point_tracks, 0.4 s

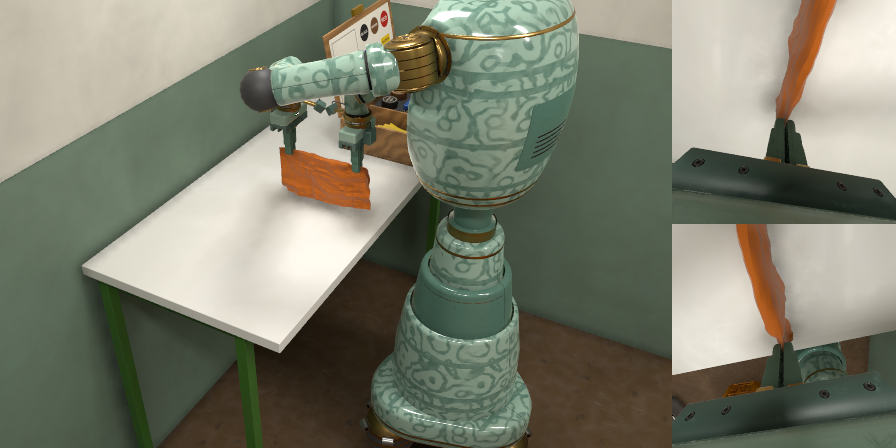R 53 -145 1844, 1 83 56, 48 -49 72, 2. L -120 -198 1921, 0 83 56, -47 50 -73, 2. Base. Camera 1075, 0 -82 -57
0: (356.5, 122.7, 1.777)
1: (354.0, 167.6, 1.836)
2: (358.1, 163.7, 1.852)
10: (287.6, 106.2, 1.853)
11: (287.2, 149.7, 1.913)
12: (291.5, 146.1, 1.929)
base: (0.000, 0.000, 0.000)

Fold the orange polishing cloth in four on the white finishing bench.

0: (364.3, 126.7, 1.817)
1: (359.5, 171.9, 1.867)
2: (363.7, 168.6, 1.885)
10: (296.2, 110.7, 1.891)
11: (293.7, 154.0, 1.945)
12: (297.5, 151.2, 1.960)
